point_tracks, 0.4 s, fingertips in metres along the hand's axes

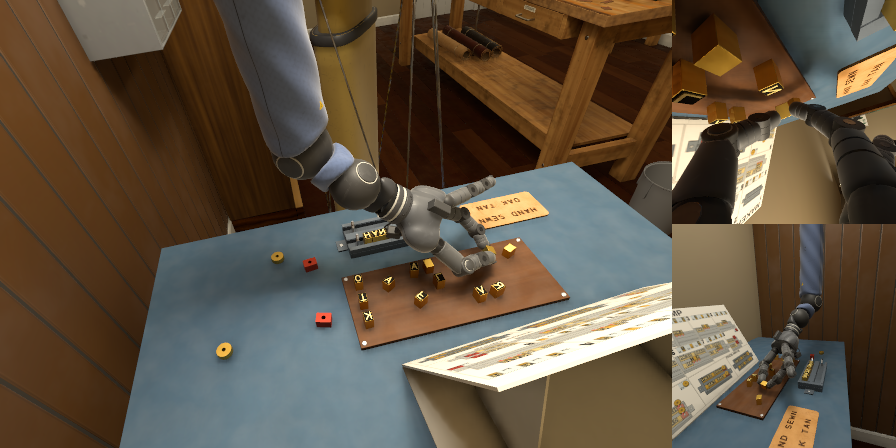R 257 41 625, 87 38 31, 22 -87 44, 64, tips 0 -16 176, 15 16 178, -15 125 156. Base. Camera 528, -10 -73 -68
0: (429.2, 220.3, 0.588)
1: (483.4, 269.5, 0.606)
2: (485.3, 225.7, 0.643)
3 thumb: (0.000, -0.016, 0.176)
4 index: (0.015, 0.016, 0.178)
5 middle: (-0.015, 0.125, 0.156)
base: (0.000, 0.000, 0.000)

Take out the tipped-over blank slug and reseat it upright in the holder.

0: (428.5, 225.4, 0.596)
1: (482.1, 270.0, 0.617)
2: (483.9, 234.2, 0.648)
3 thumb: (0.000, -0.008, 0.173)
4 index: (0.015, 0.004, 0.173)
5 middle: (-0.015, 0.127, 0.155)
